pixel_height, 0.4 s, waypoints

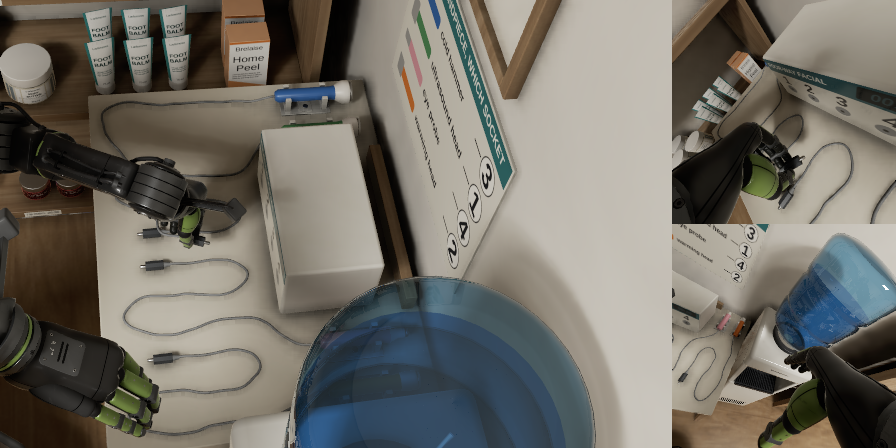R -142 932 357, 0 100 0, 100 0 -9, 96, tips 15 -12 123, 21 106 124, 4 106 125, -13 107 122, -28 104 102. L -77 1240 732, 0 98 -20, -18 -20 -96, 8, tips 16 -37 123, 20 -62 126, 4 -59 125, -12 -56 122, -27 -56 109. Base. Camera 1309, 10 84 53, 99 -12 0

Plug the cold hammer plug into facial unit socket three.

R091388377 L193249062496453500492t502479491i500516494m500505498r500501499l500500500 B500500500
